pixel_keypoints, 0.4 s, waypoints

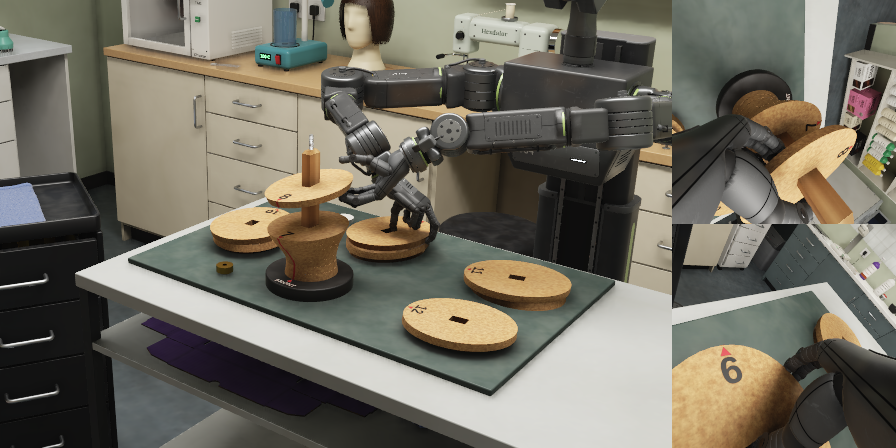R 150 20 1847, -4 93 37, 93 16 -32, 58, tips 13 4 104, 20 76 105, 5 74 105, -8 34 48, -18 34 44. L 12 -82 1636, -99 -14 -2, 14 -96 -25, 45, tips 12 -10 104, 17 -69 105, 3 -68 105, -11 -69 102, -23 -70 92. Base. Camera 1591, 2 -93 -36

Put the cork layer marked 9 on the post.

R579421498559503497589511500t501516499i499493500m500492499r499501499l500501499 L578454503508438510514495511t500500501i500500500m500500500r500500500l500501500 B500500500
